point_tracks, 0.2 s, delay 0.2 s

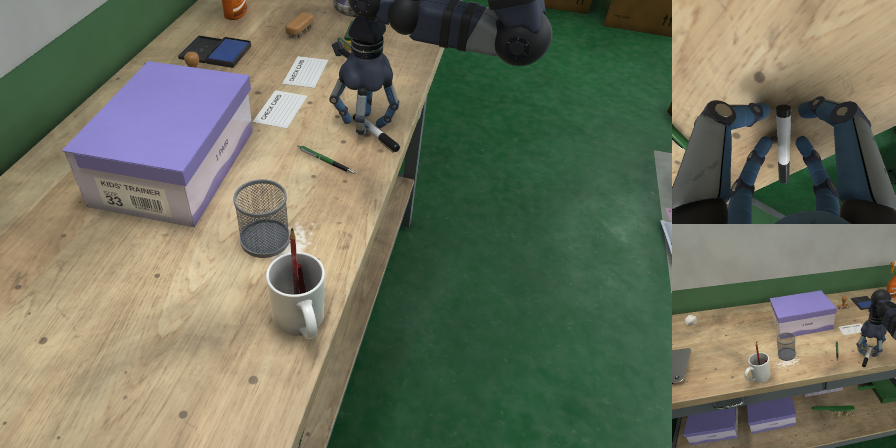R 57 -214 1186, 0 71 70, 98 13 -13, 50, tips 0 -33 146, 33 0 146, 0 33 146, -33 0 146. Base. Camera 698, 0 -71 -70
0: (365.3, 65.0, 1.102)
1: (346.2, 116.4, 1.190)
2: (380.0, 120.0, 1.181)
3: (0.000, -0.033, 0.146)
4: (0.033, 0.000, 0.146)
5: (0.000, 0.033, 0.146)
6: (-0.033, 0.000, 0.146)
base: (0.000, 0.000, 0.000)

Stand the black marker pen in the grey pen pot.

0: (365.2, 65.1, 1.102)
1: (347.5, 116.5, 1.190)
2: (378.2, 119.9, 1.182)
3: (0.000, -0.029, 0.147)
4: (0.029, 0.000, 0.147)
5: (0.000, 0.028, 0.147)
6: (-0.028, 0.000, 0.147)
